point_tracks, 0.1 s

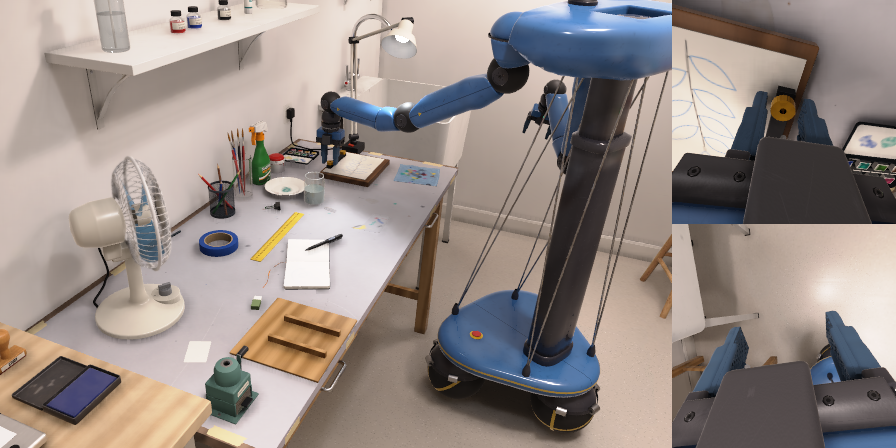R 807 -371 2356, -4 58 82, 94 31 -18, 80. L -22 -237 2179, -2 87 49, -94 -19 30, 33. Base. Camera 1660, 2 -87 -48
0: (544.9, 109.2, 2.258)
1: (522.8, 127.6, 2.364)
2: (547.4, 134.6, 2.347)
10: (329.7, 128.9, 2.120)
11: (322.5, 158.4, 2.187)
12: (335.8, 160.6, 2.171)
base: (0.000, 0.000, 0.000)

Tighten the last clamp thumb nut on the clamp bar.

10: (329.7, 129.0, 2.120)
11: (322.1, 159.8, 2.175)
12: (336.2, 159.3, 2.182)
